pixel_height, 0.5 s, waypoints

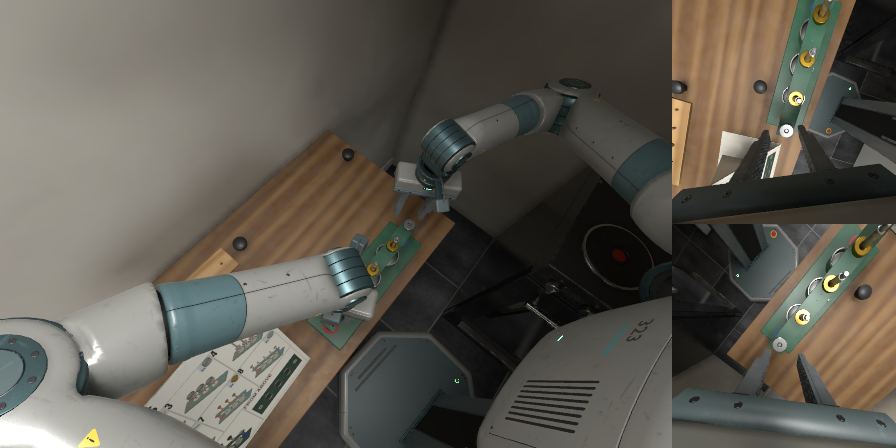R 221 723 366, 0 100 0, -99 0 15, 48. L 36 713 126, 0 100 0, 97 0 -26, 51. Base. Camera 876, 5 91 41, 100 -6 0

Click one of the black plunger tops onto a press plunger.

R379172135500500500506 L322267146500420500510 B500500500
